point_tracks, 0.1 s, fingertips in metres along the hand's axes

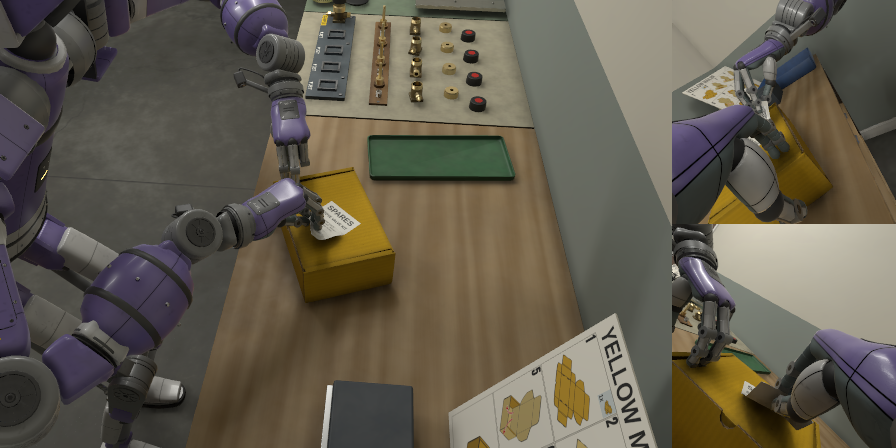R -48 -13 984, 48 29 83, 63 -77 -10, 0, tips 15 39 124, 23 49 125, 4 51 125, -13 47 122. L -89 -92 1116, 5 86 51, -18 -49 85, 60, tips 15 -10 124, 23 -85 125, 7 -84 126, -10 -40 66. Base. Camera 813, 1 -70 -71
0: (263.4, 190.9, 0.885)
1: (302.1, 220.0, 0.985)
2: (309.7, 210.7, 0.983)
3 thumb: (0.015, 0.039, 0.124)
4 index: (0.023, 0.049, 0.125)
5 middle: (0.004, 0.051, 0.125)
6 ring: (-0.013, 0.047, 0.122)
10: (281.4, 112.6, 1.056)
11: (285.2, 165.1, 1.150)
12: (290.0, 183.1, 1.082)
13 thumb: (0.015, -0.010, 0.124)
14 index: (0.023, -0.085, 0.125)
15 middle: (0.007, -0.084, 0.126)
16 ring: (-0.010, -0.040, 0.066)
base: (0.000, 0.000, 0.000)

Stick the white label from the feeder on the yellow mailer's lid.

0: (266.7, 187.3, 0.885)
1: (304.6, 217.5, 0.985)
2: (312.3, 208.2, 0.983)
3 thumb: (0.017, 0.056, 0.118)
4 index: (0.020, 0.039, 0.121)
5 middle: (0.005, 0.046, 0.123)
10: (282.1, 115.7, 1.060)
11: (285.3, 168.5, 1.150)
12: (289.2, 183.9, 1.096)
13 thumb: (0.015, -0.009, 0.124)
14 index: (0.024, -0.085, 0.125)
15 middle: (0.006, -0.076, 0.126)
16 ring: (-0.010, -0.041, 0.066)
